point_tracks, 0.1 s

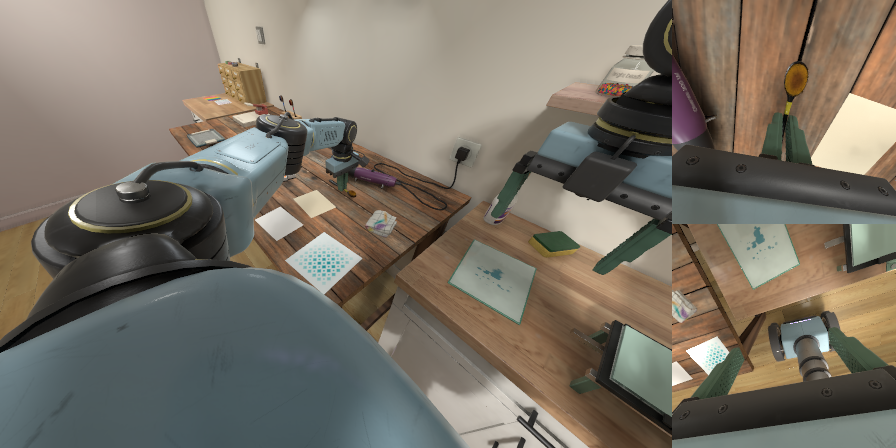R 277 11 293, 0 73 68, 58 55 -60, 110. L 24 -138 830, 2 69 72, -76 47 -44, 7. Camera 495, 0 -73 -68
0: (628.4, 141.6, 0.211)
1: (496.4, 206.2, 0.332)
2: (612.1, 264.6, 0.254)
10: (341.5, 156.3, 0.744)
11: (338.7, 187.1, 0.824)
12: (344.1, 184.2, 0.836)

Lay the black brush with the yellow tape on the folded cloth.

0: (628.8, 141.6, 0.211)
1: (496.5, 206.2, 0.331)
2: (612.4, 264.7, 0.254)
10: (346.0, 148.1, 0.707)
11: (342.4, 181.3, 0.787)
12: (347.8, 178.5, 0.798)
